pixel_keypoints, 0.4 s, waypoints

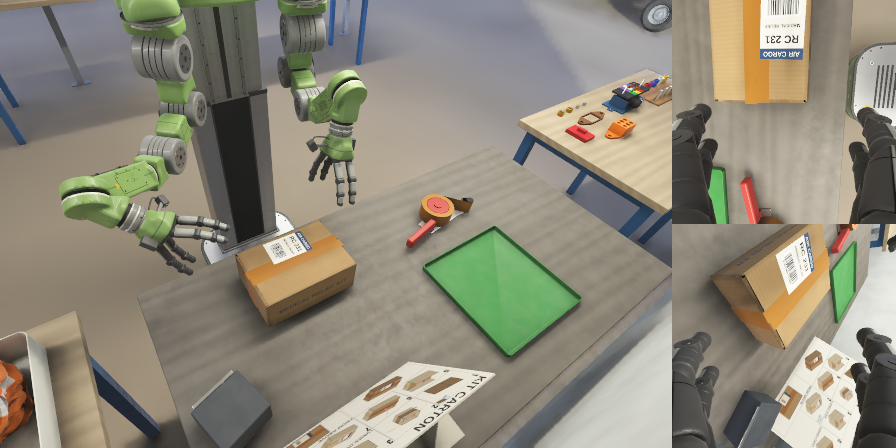R -300 59 860, 72 43 54, 69 -52 -50, 126, tips 18 -74 146, 18 74 147, -18 74 147, -18 -74 146. L -13 -98 1009, -16 86 49, -53 -49 69, 126, tips 19 74 147, 18 -74 147, -18 -74 147, -18 74 147. Base. Camera 910, 7 -68 -73

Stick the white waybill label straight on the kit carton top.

R318504502354559501386513501t500500500i500499499m500500500r500500500 L501381501t500500500i500500500r500499500 B500500500
